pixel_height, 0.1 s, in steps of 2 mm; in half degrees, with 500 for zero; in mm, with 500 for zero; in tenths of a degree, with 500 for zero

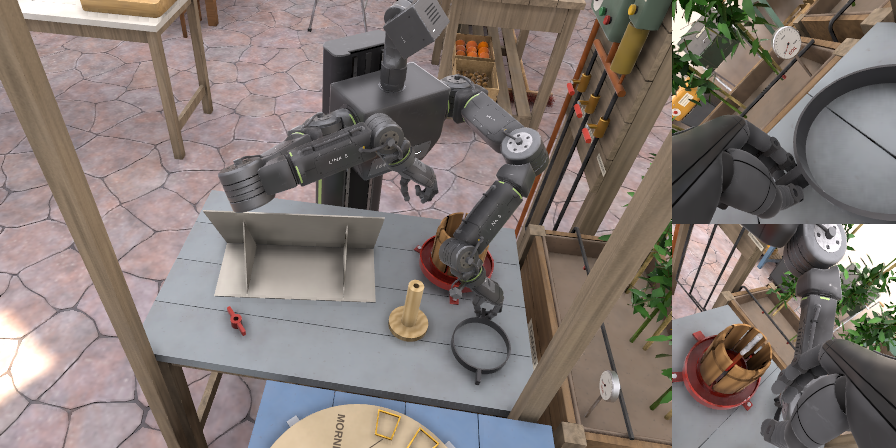R 206 767 894, -2 100 -2, 100 2 6, 23, tips 12 21 104, 20 57 105, 5 57 105, -8 34 55, -18 33 50. L 401 1041 773, 0 100 0, -97 0 23, 5, tips 13 -30 105, 20 -47 106, 5 -47 105, -8 -35 47, -18 -35 43. Base. Camera 1837, 2 69 72, 100 -3 0

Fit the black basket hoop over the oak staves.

R414196535500500500501t500500500i500501500m501500500r500500500l500500500 L487301422500500500495t502480492i498511495m499508496r500500500l500501501 B500500500
